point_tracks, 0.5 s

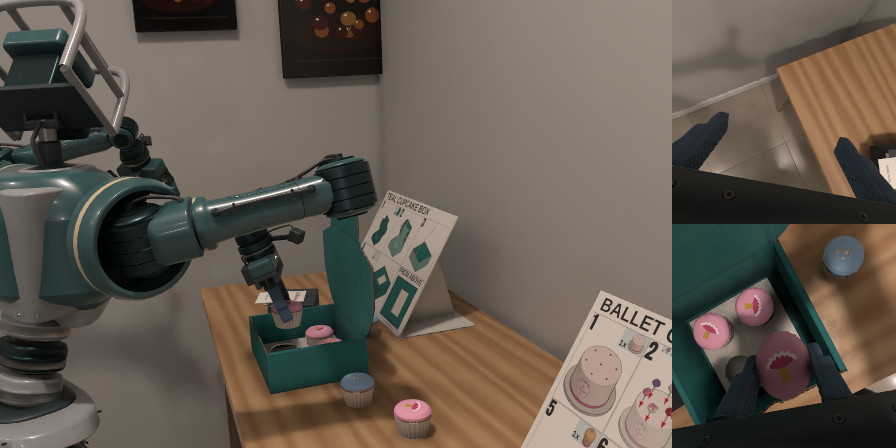R -96 168 1207, 40 90 19, 2 20 -98, 48. L -453 -56 1577, 21 75 63, 94 2 -33, 110. Base. Camera 557, -5 -98 -21
0: (260.0, 254.7, 1.184)
1: (286.8, 303.7, 1.240)
2: (284.8, 315.4, 1.174)
10: (137.8, 162.6, 1.502)
11: (178.8, 201.1, 1.555)
12: (135.4, 200.9, 1.598)
base: (0.000, 0.000, 0.000)

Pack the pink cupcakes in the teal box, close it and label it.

0: (255.7, 254.3, 1.196)
1: (282.2, 302.7, 1.252)
2: (280.0, 314.3, 1.188)
10: (137.7, 162.6, 1.501)
11: (178.8, 201.1, 1.555)
12: (135.4, 200.9, 1.597)
